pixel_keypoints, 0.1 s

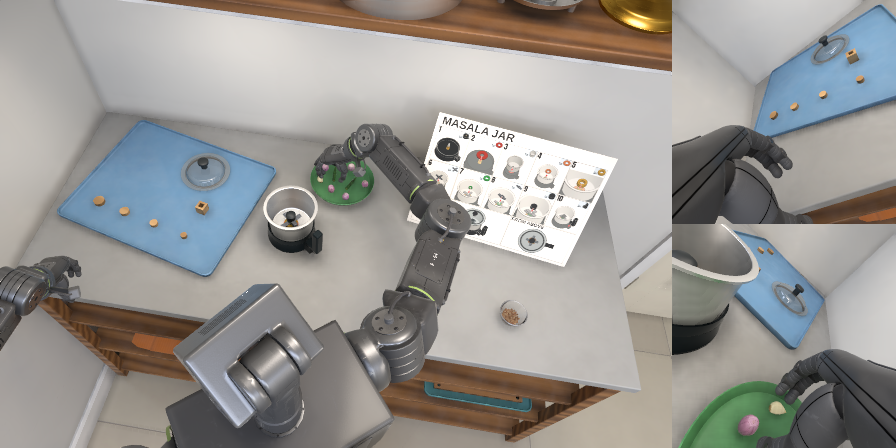R -12 -129 1306, -4 55 84, -94 -31 15, 40, tips 13 13 104, 20 66 105, 5 65 105, -8 34 56, -18 33 50. L -552 129 1012, -5 55 83, 18 82 -54, 44, tips 13 -11 105, 20 -68 105, 5 -68 105, -8 -34 55, -18 -33 50. Base. Camera 1082, 5 -55 -83

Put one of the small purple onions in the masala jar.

R496384503504433503485426502t500501500i500499500m500499500r500500500l500500500 L212548500236613498239568502t500500500i500500500r500500499l501500499
